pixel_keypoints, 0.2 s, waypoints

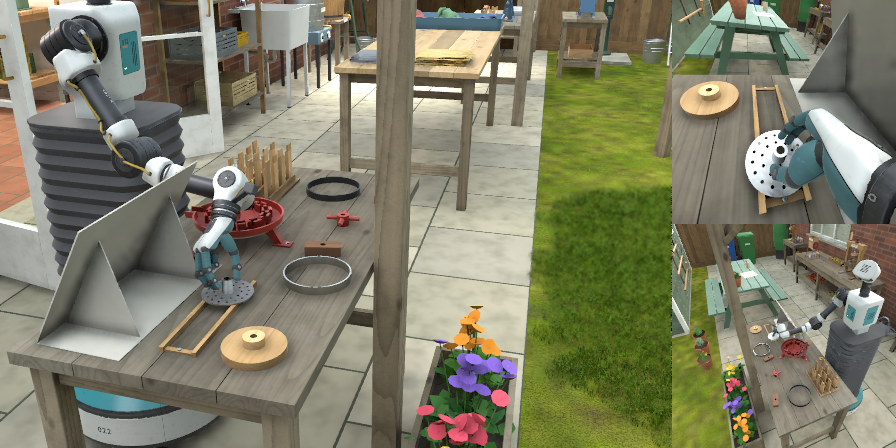R -242 121 1490, 33 94 4, -73 28 -63, 40, tips 15 20 124, 23 75 125, 6 74 126, -10 40 66, -21 39 60. Base. Camera 1509, -1 -92 -40

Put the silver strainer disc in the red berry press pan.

R371507501399578498381588504t500512500i500488500m500488500r500500500l500500499 B500500501
